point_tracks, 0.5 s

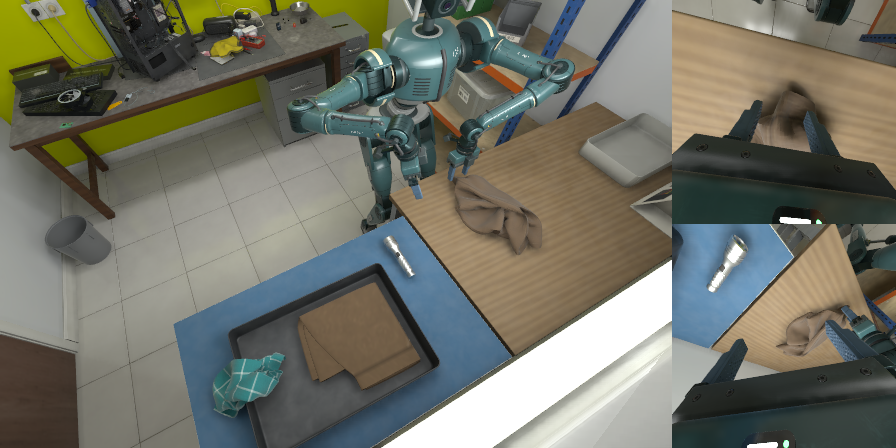R 248 -135 959, 41 50 76, 6 -85 53, 110. L 487 -199 1256, 8 61 79, 90 -39 21, 59. Base. Camera 1021, -4 -54 -84
0: (407.0, 152.3, 0.868)
1: (417.8, 195.8, 0.925)
2: (414.6, 162.9, 0.993)
10: (464.0, 149.5, 1.161)
11: (464.6, 169.8, 1.264)
12: (448.4, 176.8, 1.248)
base: (0.000, 0.000, 0.000)

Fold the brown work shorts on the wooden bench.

0: (406.9, 152.2, 0.868)
1: (417.7, 195.7, 0.925)
2: (414.6, 162.8, 0.993)
10: (480.8, 128.2, 1.059)
11: (483.1, 150.5, 1.166)
12: (458.7, 160.7, 1.143)
